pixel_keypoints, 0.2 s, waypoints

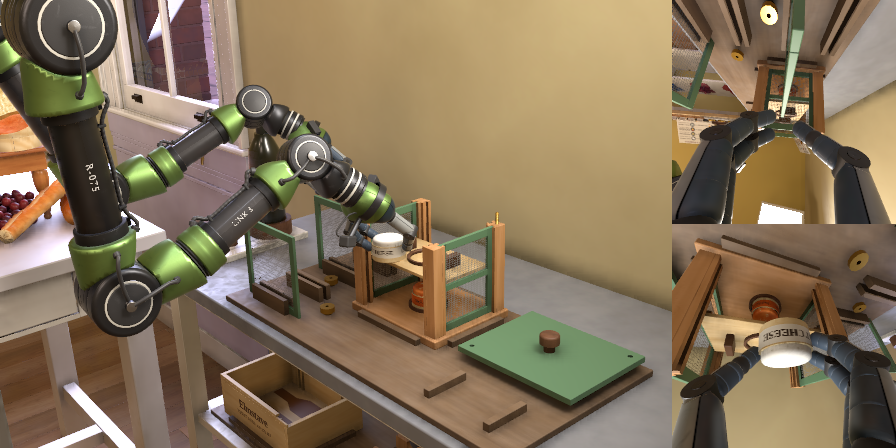R 90 30 1418, 35 55 76, -86 -12 49, 51, tips 0 -33 145, 12 36 147, -12 33 147. L 3 -76 1615, 50 78 -36, 79 -25 56, 18, tips 0 18 145, 12 -17 146, -12 -17 147. Base. Camera 688, -6 -94 -34

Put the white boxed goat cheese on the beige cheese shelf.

R560453523596516522567509518t500509498i500490499m500492499 L470372500507437499494443501i500500500m500500500 B500500500
